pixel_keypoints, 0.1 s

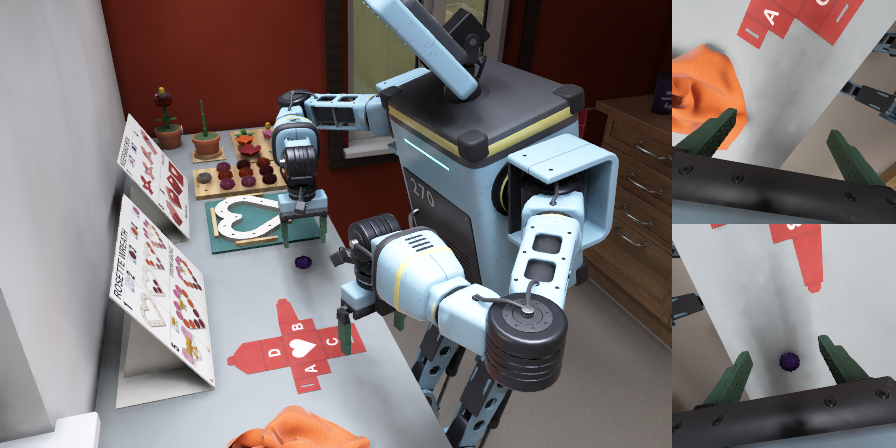R -77 39 1406, 2 87 49, -97 13 -20, 80. L 68 203 1055, 1 87 49, 84 -28 47, 110. Base. Camera 860, -2 -87 -49

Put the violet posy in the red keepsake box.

R466459538486517536450525537 L537584500 B500500500
